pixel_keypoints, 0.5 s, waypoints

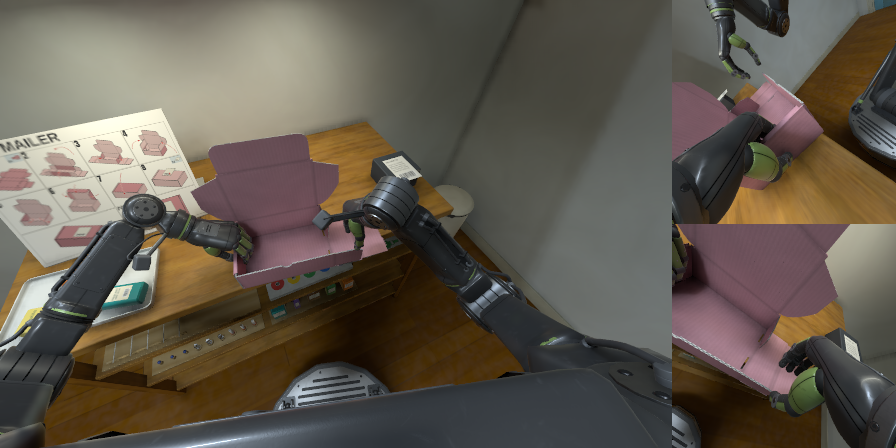R 42 30 563, 2 67 74, -26 -71 65, 39, tips 15 20 124, 21 74 125, 4 74 125, -12 75 122, -28 77 109. L -249 91 607, 14 59 79, -99 13 8, 2, tips 17 -43 121, 20 -62 125, 4 -59 124, -12 -57 121, -28 -56 109. Base. Head -7 52. Camera 1360, 0 -62 -78

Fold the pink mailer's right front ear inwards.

R531487593522554561513524565t500500500i501500500m499500500r500500500l500500500 L380517519402556514407555515t503477488i500519493m501508497r500503499l500500500 B500500500
